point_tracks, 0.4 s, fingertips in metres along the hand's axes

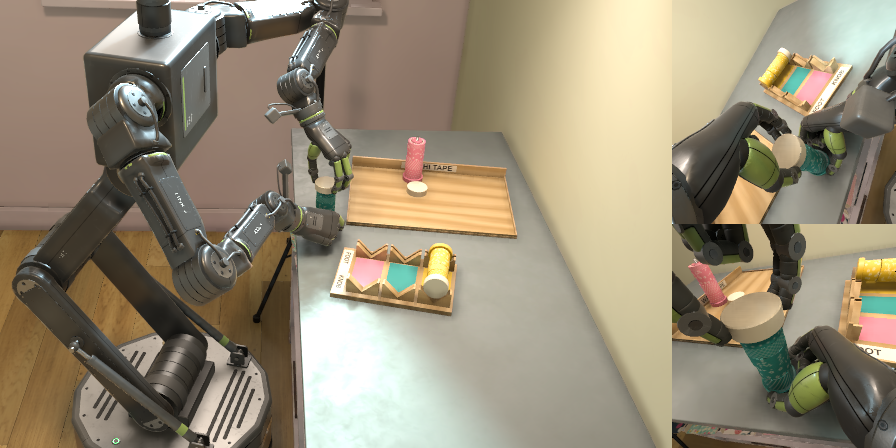R -26 5 1898, 5 18 98, 99 12 -7, 29, tips 14 16 124, 14 75 125, 6 45 62, -10 43 56, -22 42 51. L -21 -91 1839, -5 83 56, -80 -36 47, 43, tips 15 -17 124, 24 -75 125, 6 -75 125, -10 -40 63, -20 -39 57. Base. Camera 1081, 5 -83 -56
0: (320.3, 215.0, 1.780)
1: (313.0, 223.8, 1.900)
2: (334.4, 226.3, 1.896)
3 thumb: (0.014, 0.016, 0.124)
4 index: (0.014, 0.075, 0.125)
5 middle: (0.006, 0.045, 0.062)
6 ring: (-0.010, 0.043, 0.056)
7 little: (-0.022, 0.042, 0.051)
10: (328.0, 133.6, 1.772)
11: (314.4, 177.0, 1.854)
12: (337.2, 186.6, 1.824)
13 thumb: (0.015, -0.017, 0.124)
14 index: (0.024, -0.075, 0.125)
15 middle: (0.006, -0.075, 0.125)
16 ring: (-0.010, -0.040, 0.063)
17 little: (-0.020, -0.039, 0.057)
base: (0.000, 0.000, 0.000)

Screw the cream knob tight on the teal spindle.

0: (320.2, 215.1, 1.781)
1: (316.2, 224.5, 1.900)
2: (331.1, 226.2, 1.898)
3 thumb: (0.015, 0.046, 0.117)
4 index: (0.019, 0.045, 0.117)
6 ring: (-0.011, 0.043, 0.056)
7 little: (-0.021, 0.041, 0.052)
10: (327.4, 133.7, 1.771)
11: (321.2, 176.2, 1.857)
12: (328.6, 187.2, 1.821)
13 thumb: (0.017, -0.047, 0.116)
14 index: (0.022, -0.059, 0.122)
15 middle: (0.006, -0.059, 0.120)
16 ring: (-0.010, -0.040, 0.059)
17 little: (-0.020, -0.039, 0.054)
